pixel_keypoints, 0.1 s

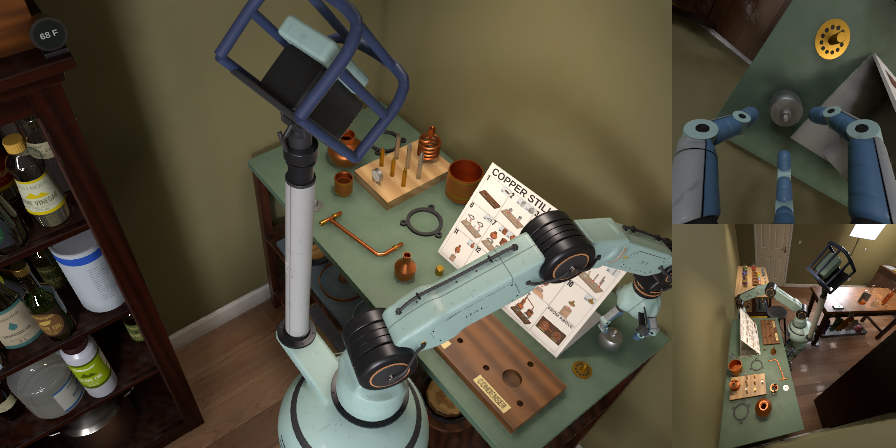R 691 244 1401, 0 66 75, -70 -53 47, 65, tips 0 -41 147, 35 20 147, -35 21 147. Base. Camera 2157, 0 -66 -75

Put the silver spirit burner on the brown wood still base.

R798611508797670506762635509t500500500i500500500m500500500 B500500500
